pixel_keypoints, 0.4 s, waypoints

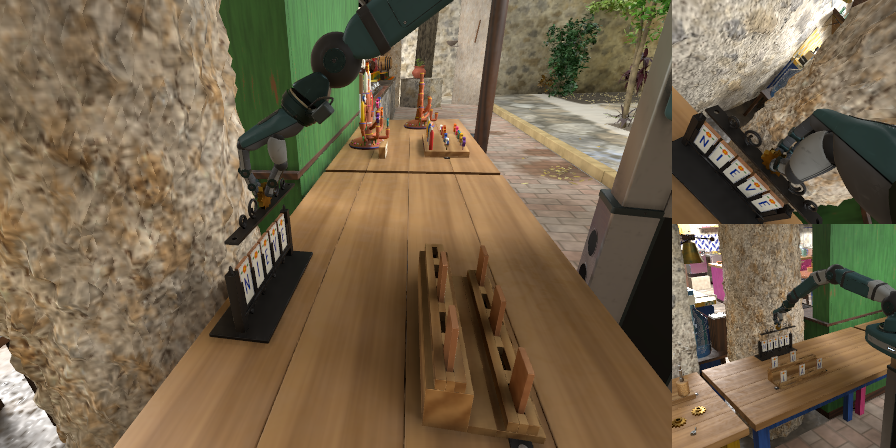R -125 -60 595, -6 90 44, -100 -8 4, 1, tips 17 38 123, 21 55 125, 2 53 124. Base. Camera 387, -4 -90 -43

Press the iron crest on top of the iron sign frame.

R418361485426468486417467485t506542474i498469482m502486492 B500500500
